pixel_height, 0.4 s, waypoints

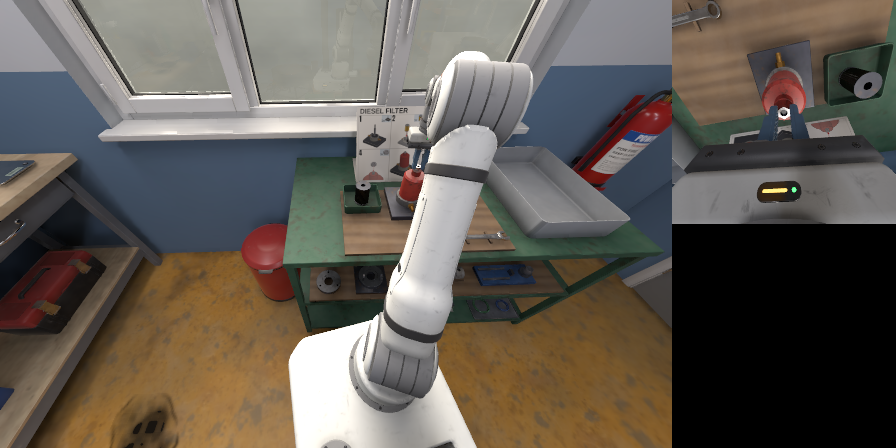R 278 442 644, 1 100 0, -100 1 8, 16. Camera 640, 0 76 65, 100 0 0

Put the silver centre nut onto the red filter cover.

R418164198500497500511
